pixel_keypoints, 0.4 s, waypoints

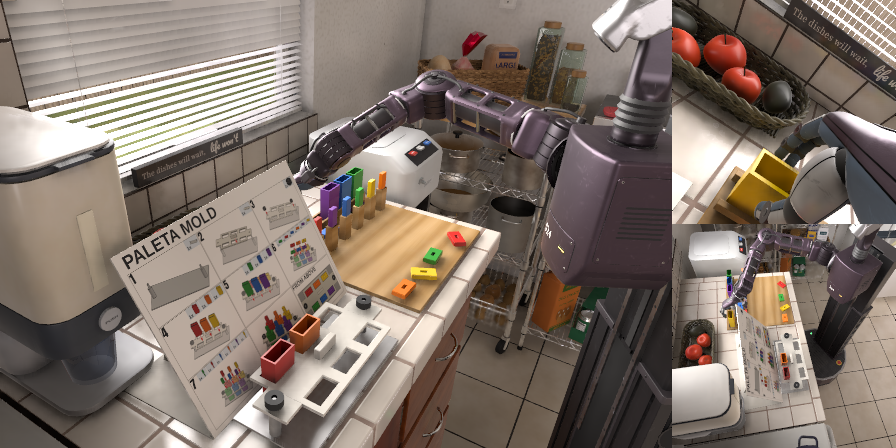R -114 -14 1163, -13 93 34, -84 -29 46, 41, tips 13 13 105, 20 66 105, 5 66 105, -8 34 56, -18 32 50. Base. Camera 643, 3 -88 -48

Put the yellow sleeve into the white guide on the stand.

R454414499461497498438484500t500500500i500500500m500499500l500500499 B500500500
